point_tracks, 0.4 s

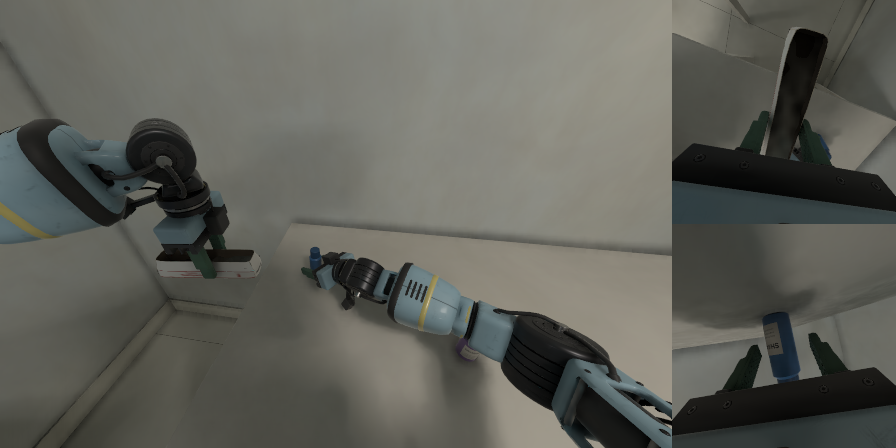R -61 121 668, -61 0 79, -73 38 -57, 67. L -226 70 419, 0 80 60, 1 -60 80, 41. Base. Head 0 34. Camera 523, 0 -83 -56
0: (340.0, 270.3, 0.573)
1: (325.7, 256.8, 0.692)
2: (302.9, 271.0, 0.643)
10: (189.0, 206.5, 0.347)
11: (221.2, 249.1, 0.443)
12: (206.5, 273.4, 0.394)
base: (0.000, 0.000, 0.000)
head: (0.000, 0.600)

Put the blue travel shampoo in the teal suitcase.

0: (340.0, 270.3, 0.573)
1: (324.9, 257.3, 0.691)
2: (303.7, 270.5, 0.645)
10: (189.1, 206.3, 0.346)
11: (220.8, 249.6, 0.441)
12: (207.1, 272.8, 0.395)
